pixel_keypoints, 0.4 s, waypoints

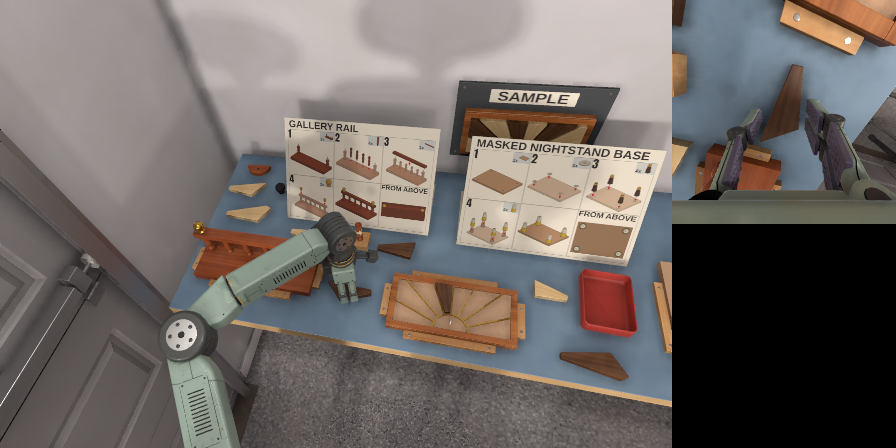R 29 160 1131, 12 58 81, 11 80 -59, 56. Base. Camera 1047, -12 -58 -81

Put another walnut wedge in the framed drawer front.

R505559509509575508512613508
